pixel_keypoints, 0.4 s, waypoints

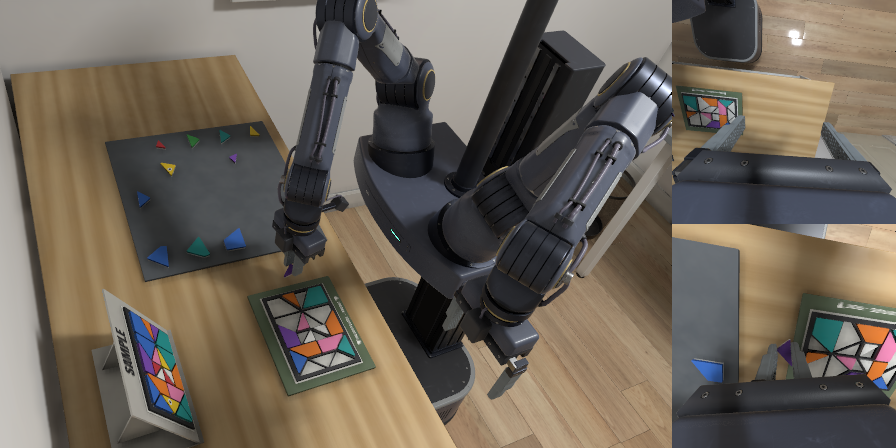R -87 83 1232, -16 68 71, 61 64 -47, 19. L 200 192 884, -16 68 71, 42 70 -57, 110. Base. Camera 1000, 16 -68 -71

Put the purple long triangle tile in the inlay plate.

R471530485456585479471592493 L664623500 B500500500
